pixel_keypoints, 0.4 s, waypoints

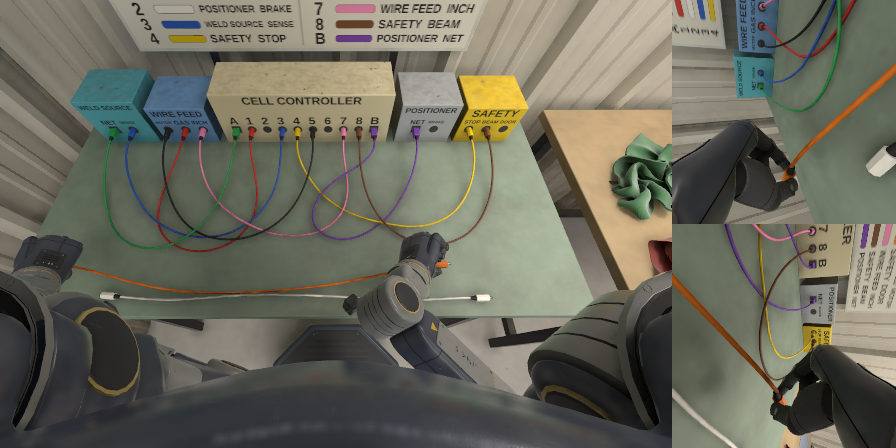R 201 82 569, 71 31 64, -5 -88 48, 3, tips 15 34 124, 16 59 126, 7 45 64, -10 41 57, -21 40 52. L -562 83 567, -72 25 65, -8 90 -43, 3, tips 15 -34 124, 16 -59 126, 7 -44 65, -10 -41 57, -22 -41 52. Base. Head 0 63. Camera 621, 0 -45 -89

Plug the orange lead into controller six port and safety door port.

R579487481611511495607501492t502513497i502488496m500500500r499502499l500501500 L265504478254518492259508487t501492498i501507498m500499500r500500501l501500500 B500500500
